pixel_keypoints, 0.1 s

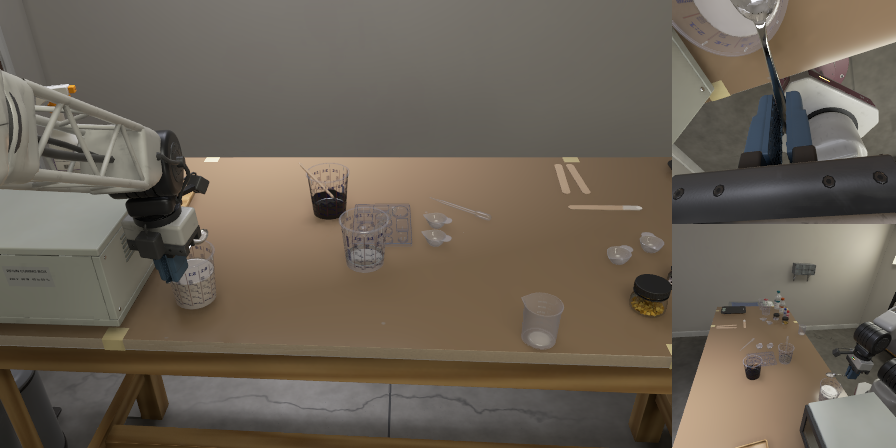R -253 68 970, 7 80 60, 97 10 -23, 8. Camera 681, -5 -85 -52

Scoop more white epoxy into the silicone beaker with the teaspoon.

R342472487355566487366568489
